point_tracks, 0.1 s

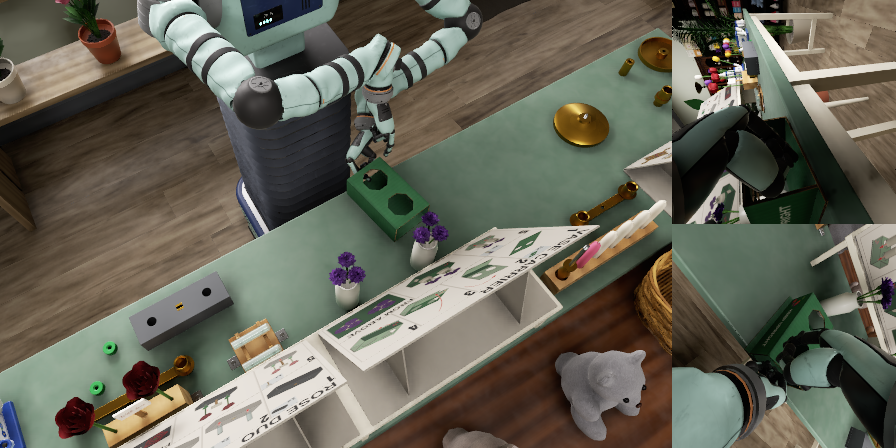R 82 -204 1225, -35 29 89, 47 88 -10, 0, tips 28 65 79, 24 92 102, 5 34 54. L 79 -110 1288, 43 85 31, 77 -52 36, 0, tips 18 -37 68, 15 -38 103, 5 -37 63. Base. Camera 1962, -2 -47 -88
0: (393.9, 109.5, 1.118)
1: (368.3, 130.9, 1.226)
2: (372.5, 138.4, 1.224)
3: (0.028, 0.065, 0.079)
4: (0.024, 0.092, 0.102)
5: (0.005, 0.034, 0.054)
10: (346.7, 133.0, 1.250)
11: (370.7, 175.6, 1.292)
12: (364.5, 179.7, 1.284)
13: (0.018, -0.037, 0.068)
14: (0.015, -0.038, 0.103)
15: (0.005, -0.037, 0.063)
base: (0.000, 0.000, 0.000)

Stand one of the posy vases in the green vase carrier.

0: (383.8, 106.7, 1.096)
1: (357.9, 132.2, 1.200)
2: (362.7, 139.5, 1.197)
4: (0.023, 0.092, 0.103)
10: (342.1, 125.6, 1.244)
11: (366.3, 168.7, 1.285)
12: (360.0, 172.8, 1.278)
13: (0.018, -0.038, 0.068)
14: (0.013, -0.040, 0.104)
